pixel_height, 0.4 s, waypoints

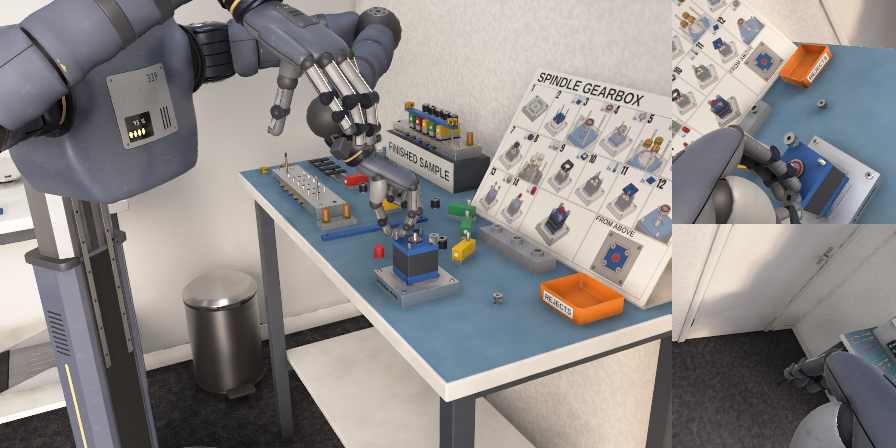R -25 191 729, 0 100 0, 87 0 -49, 96, tips 15 -12 123, 21 106 124, 4 106 125, -13 107 122, -28 104 102. L 77 467 1100, -1 100 0, -100 -1 1, 7, tips 15 -35 124, 24 -56 125, 6 -57 125, -10 -42 56, -22 -42 51. Base. Camera 575, -2 38 92, 100 5 0

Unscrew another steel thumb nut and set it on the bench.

R321129383 L395227109501424499493t502489497i499504499m500504498r500500500l500500500 B500500500
